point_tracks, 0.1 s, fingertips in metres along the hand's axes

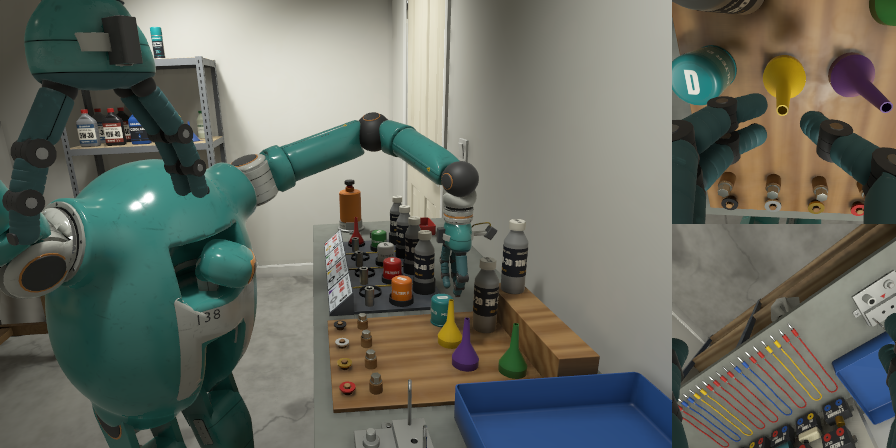R -176 -21 368, 4 96 29, 50 -27 82, 126, tips 0 -75 146, 12 74 147, -12 74 147. L 257 133 975, 4 95 31, 4 31 -95, 22, tips 0 20 146, 12 -19 146, -12 -19 147. Base. Camera 572, -4 -96 -29
0: (90.4, 39.9, 0.333)
1: (24.3, 221.3, 0.309)
2: (188.5, 180.0, 0.428)
3 thumb: (0.000, -0.075, 0.146)
4 index: (0.012, 0.074, 0.147)
5 middle: (-0.012, 0.074, 0.147)
10: (456.4, 231.9, 0.938)
11: (456.6, 288.5, 0.955)
12: (451.0, 280.1, 0.994)
13 thumb: (0.000, 0.020, 0.146)
14 index: (0.012, -0.019, 0.146)
15 middle: (-0.012, -0.019, 0.147)
base: (0.000, 0.000, 0.000)

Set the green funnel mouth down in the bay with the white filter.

0: (90.1, 39.9, 0.333)
1: (24.2, 221.5, 0.309)
2: (188.4, 180.0, 0.428)
10: (477.1, 238.5, 0.893)
11: (476.5, 297.8, 0.910)
12: (471.0, 288.6, 0.949)
15 middle: (-0.012, -0.019, 0.146)
